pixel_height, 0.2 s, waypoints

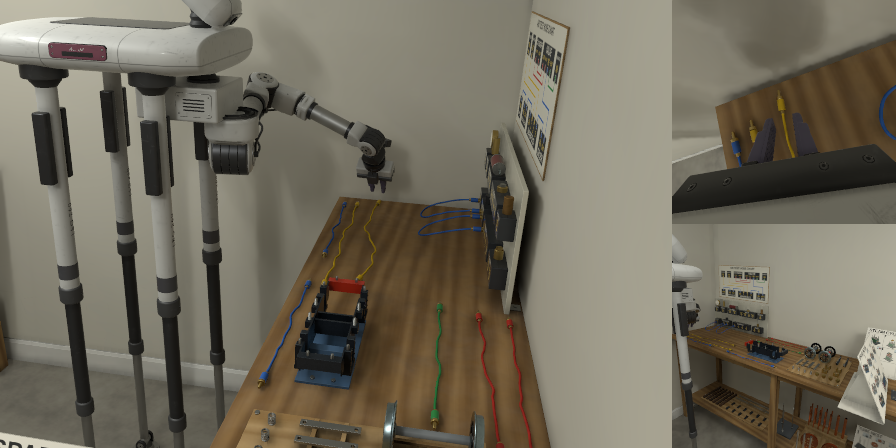R 161 642 1933, 17 82 55, 95 0 -30, 25. Base. Camera 717, 1 37 93, 100 -4 0

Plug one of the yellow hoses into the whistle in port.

R377188071500500500500 B500500500
